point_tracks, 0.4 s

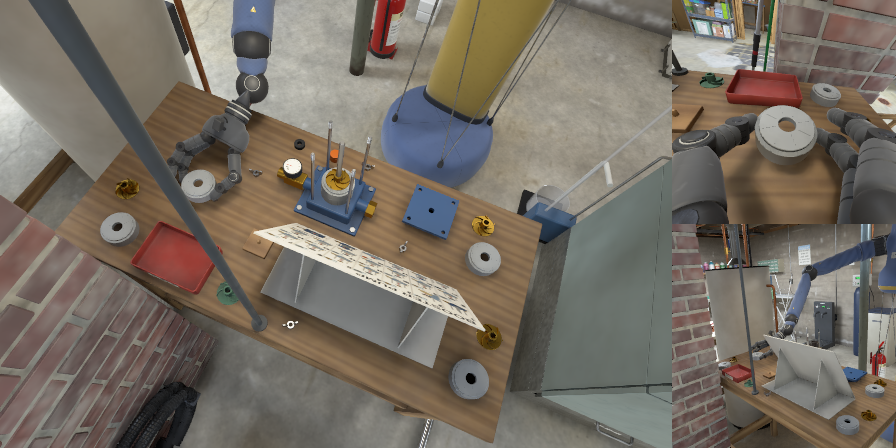R -326 -97 939, -48 88 2, -88 -48 7, 80, tips 0 -45 177, 15 67 178, -15 49 178. Base. Camera 900, 6 -41 -91
0: (222.9, 138.6, 0.936)
1: (217.1, 192.5, 0.935)
2: (181.5, 172.8, 0.942)
3: (0.000, -0.045, 0.177)
4: (0.015, 0.067, 0.178)
5: (-0.015, 0.049, 0.178)
base: (0.000, 0.000, 0.000)

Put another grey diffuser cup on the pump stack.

0: (243.5, 115.5, 0.861)
1: (235.3, 172.8, 0.861)
2: (201.8, 155.1, 0.866)
3: (0.000, -0.026, 0.174)
5: (-0.015, 0.023, 0.174)
